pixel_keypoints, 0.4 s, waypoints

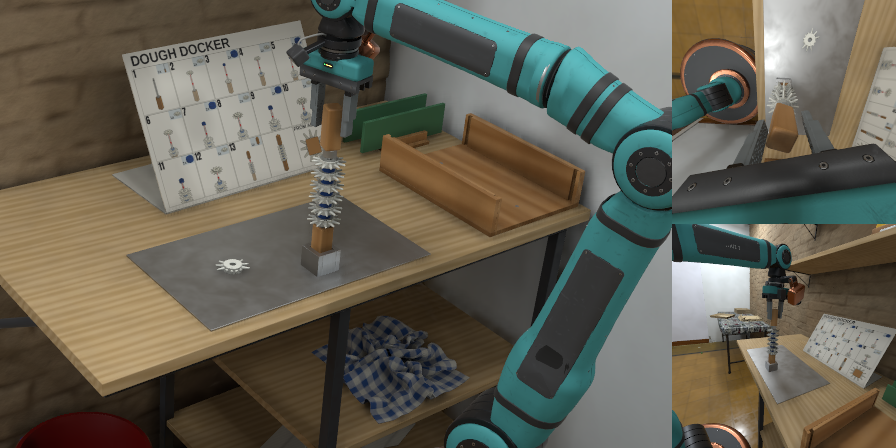R -7 -163 1821, -8 88 47, -81 -34 48, 48. Camera 1820, 8 -88 -48

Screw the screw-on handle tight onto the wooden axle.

R501245500514346516475352484
